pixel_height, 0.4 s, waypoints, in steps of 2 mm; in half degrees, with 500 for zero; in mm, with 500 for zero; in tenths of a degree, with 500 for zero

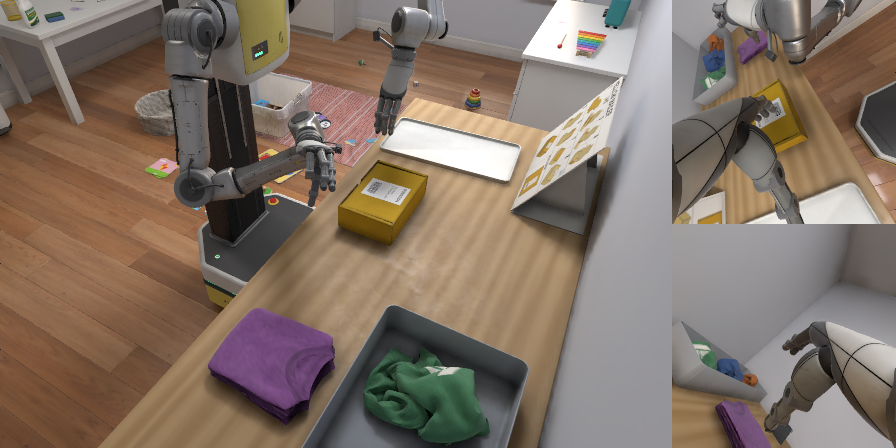R -33 654 799, -1 53 -85, 27 -81 -51, 104, tips 9 -10 133, 26 111 135, 7 113 135, -11 44 71. L 154 666 1176, 11 96 25, 35 -27 90, 104, tips 6 36 119, 25 -139 115, 6 -140 115, -11 -140 112. Base. Camera 1633, 0 68 73, 100 0 0

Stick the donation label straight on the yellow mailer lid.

R320192490500500500500t500500500i500501500m500500500r500500500 L396087496501488501500t500503496i500497497m500497497r500497497 B500500500
